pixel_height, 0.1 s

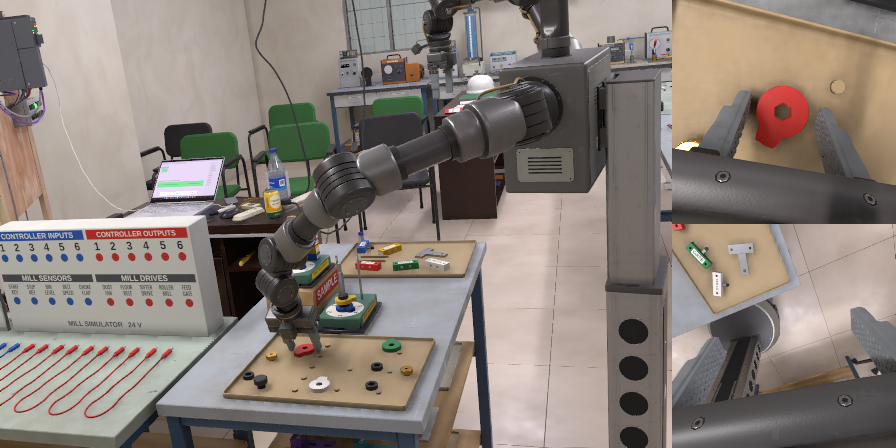R 298 258 2227, 0 100 0, 46 0 89, 110. L -159 725 1548, 15 90 41, 94 -1 -33, 56. Base. Camera 746, -3 27 96, 99 12 0

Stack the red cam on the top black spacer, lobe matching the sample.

R442091488 L303345021500500500470 B500500500
